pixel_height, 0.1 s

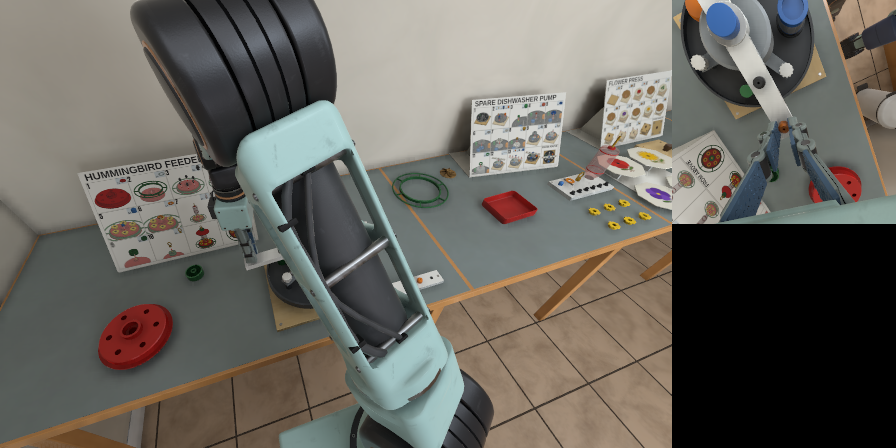R -204 541 443, 0 100 -1, 14 -1 -99, 14. Base. Camera 727, 0 71 70, 100 0 0

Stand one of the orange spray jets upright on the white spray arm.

R250249187500500500486 B500500500
